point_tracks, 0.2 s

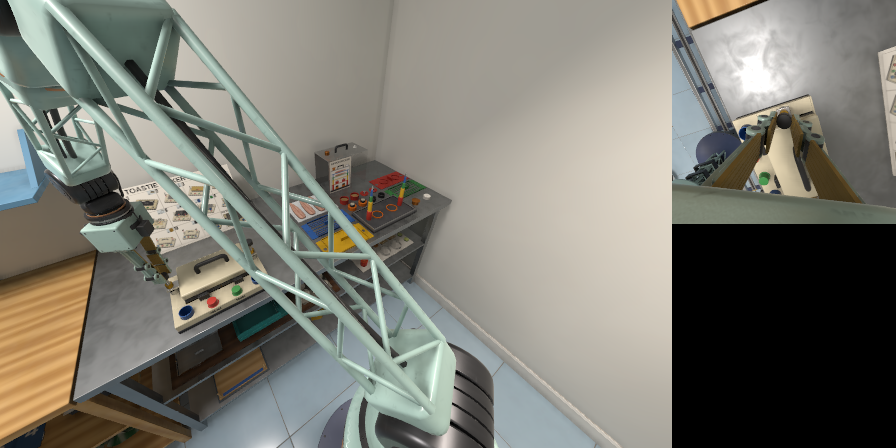R -570 159 726, 0 76 64, -14 -64 76, 29. Base. Camera 743, 0 -76 -64
0: (138.2, 246.4, 0.649)
1: (155.8, 278.4, 0.708)
2: (162.5, 266.3, 0.744)
base: (0.000, 0.000, 0.000)

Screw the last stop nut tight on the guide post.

0: (137.8, 246.4, 0.649)
1: (153.3, 277.6, 0.710)
2: (163.9, 267.0, 0.742)
